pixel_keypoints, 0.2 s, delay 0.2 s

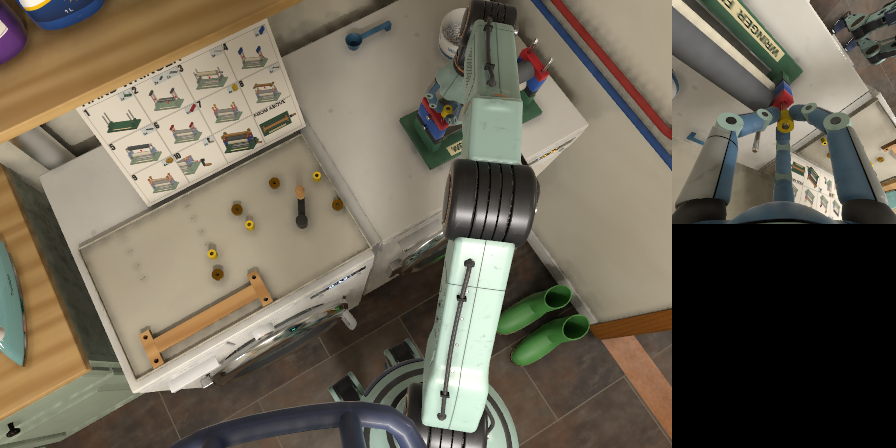R 230 -235 1046, -4 32 95, -73 63 -25, 13, tips 0 -13 145, 14 7 146, -13 6 145. Base. Camera 1125, 0 -29 -96

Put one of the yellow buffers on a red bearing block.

R629277501615324500609333503t499504499i490495495m516494491 B500500500
